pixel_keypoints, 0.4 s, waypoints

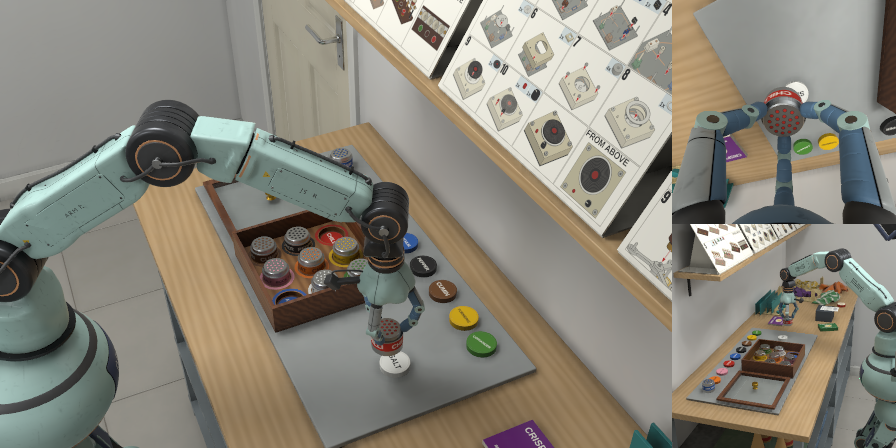R 89 177 1450, 5 77 63, 44 -58 68, 43, tips 0 -30 146, 25 14 146, -25 15 146. Base. Camera 2052, -5 -78 -62

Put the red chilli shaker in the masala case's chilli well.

R532520552531609552536582546t500514495i482491492m519488491 B500500500
